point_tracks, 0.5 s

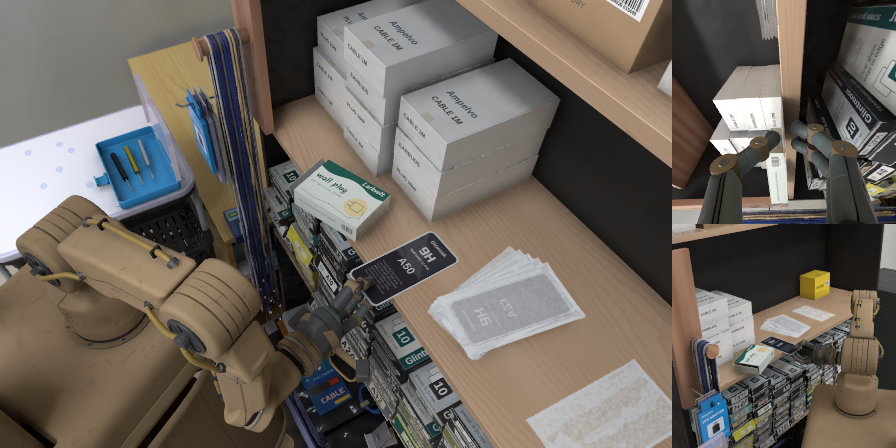R 44 90 814, 66 -58 48, 0 63 77, 10, tips 0 -11 119, 10 13 122, -10 13 122. Camera 1029, 0 -63 -78
0: (308.7, 343.1, 0.757)
1: (366.5, 280.1, 0.803)
2: (365.6, 291.5, 0.825)
3: (0.000, -0.011, 0.119)
4: (0.010, 0.013, 0.122)
5: (-0.010, 0.013, 0.122)

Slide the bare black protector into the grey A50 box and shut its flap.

0: (308.8, 343.1, 0.757)
1: (366.5, 281.1, 0.804)
2: (365.7, 290.6, 0.824)
3: (0.000, -0.008, 0.122)
4: (0.010, 0.008, 0.123)
5: (-0.010, 0.009, 0.123)
